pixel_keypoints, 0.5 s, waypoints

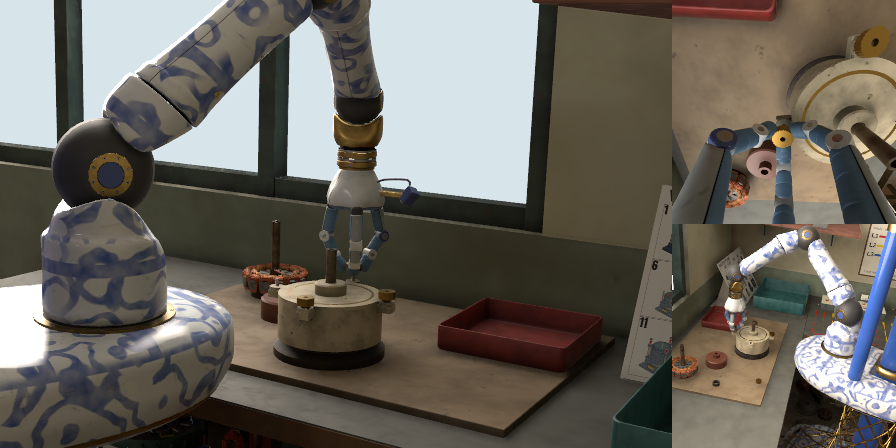R 27 62 1529, -3 98 19, -85 8 -53, 18, tips 0 -18 146, 14 8 146, -15 8 146. Base. Camera 473, 3 -98 -19

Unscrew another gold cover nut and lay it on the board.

R515431502519545498505547505t500512494i484491491m516490491 B500500500
